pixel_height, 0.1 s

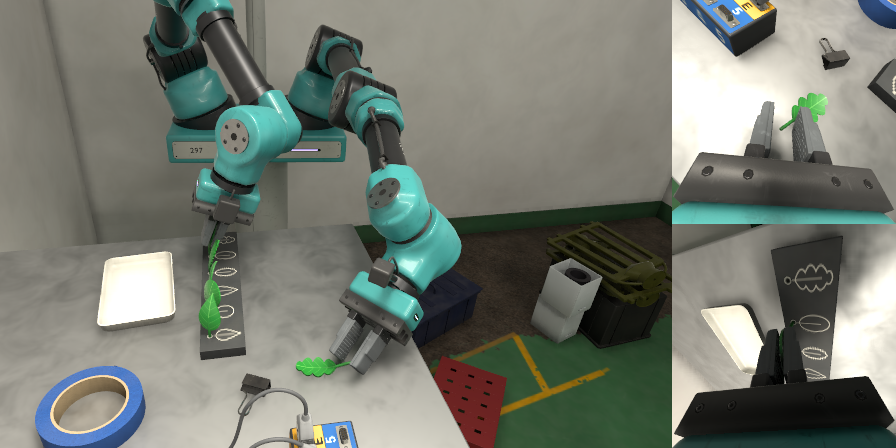R -184 443 700, -37 93 -4, 90 37 21, 5. L 44 479 476, -53 58 -62, -76 -1 65, 24. Camera 504, 3 51 86, 100 -5 0

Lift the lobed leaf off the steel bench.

R211236057500500500495 L348349026500500500497
